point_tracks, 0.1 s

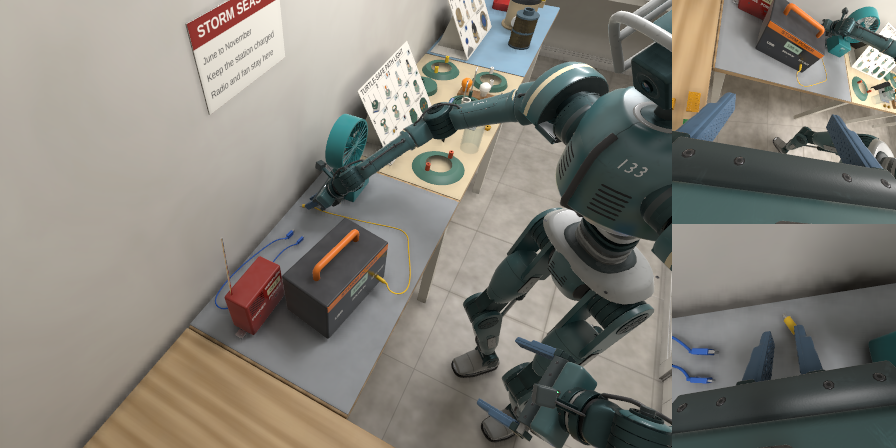R -80 -71 1423, -61 29 74, 42 -68 61, 26. L 277 246 711, -42 -8 90, 60 -77 21, 110. Base. Camera 1053, -1 -67 -74
0: (332.7, 188.5, 1.335)
1: (307.3, 205.9, 1.410)
2: (313.6, 196.9, 1.437)
10: (571.9, 408.0, 0.603)
11: (525.0, 340.9, 0.725)
12: (483.6, 408.2, 0.697)
base: (0.000, 0.000, 0.000)

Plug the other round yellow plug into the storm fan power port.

0: (330.5, 189.1, 1.353)
1: (305.6, 206.2, 1.428)
2: (311.8, 197.3, 1.455)
10: (571.7, 408.0, 0.603)
11: (524.9, 341.0, 0.725)
12: (483.5, 408.2, 0.697)
